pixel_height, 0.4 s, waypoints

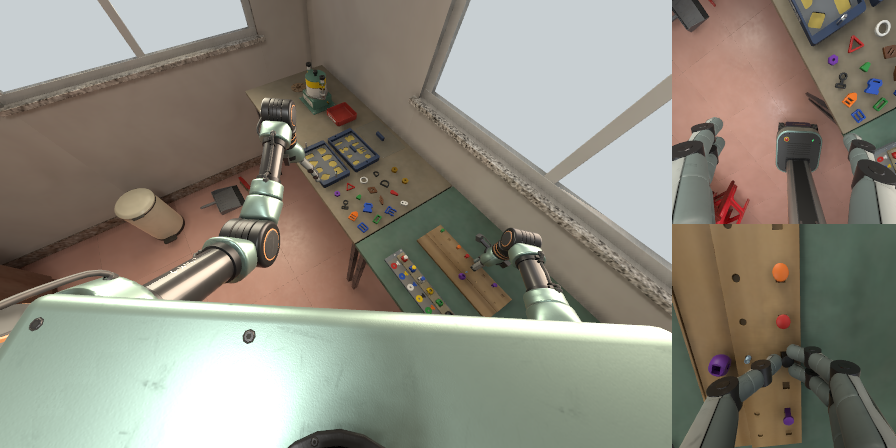R 531 819 258, 5 100 3, 85 -5 53, 5, tips 0 -11 146, 12 11 147, -12 12 147. L -138 591 488, 0 100 0, 100 0 -5, 126, tips 0 75 145, 12 -74 147, -12 -74 147. Base. Camera 852, 0 88 47, 100 0 0

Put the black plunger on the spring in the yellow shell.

R479262055500500500495t500502500i500498499m500499499 L294177261500500500500 B500500500
